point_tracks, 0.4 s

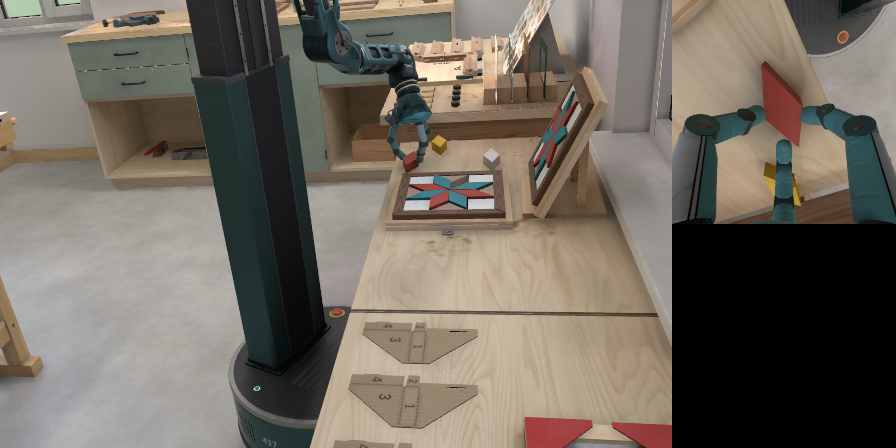R 202 -181 1728, 11 89 43, -34 -38 86, 41, tips 0 -30 152, 25 14 152, -23 13 151. Base. Camera 635, -11 -90 -43
0: (410.2, 107.9, 1.676)
1: (418.3, 156.3, 1.702)
2: (408.0, 149.6, 1.754)
3: (0.000, -0.030, 0.152)
4: (0.025, 0.014, 0.152)
5: (-0.023, 0.013, 0.151)
base: (0.000, 0.000, 0.000)

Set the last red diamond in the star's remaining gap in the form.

0: (409.8, 101.4, 1.669)
1: (416.3, 149.0, 1.703)
2: (409.2, 144.6, 1.738)
3: (0.000, -0.023, 0.150)
4: (0.016, 0.009, 0.149)
5: (-0.017, 0.010, 0.149)
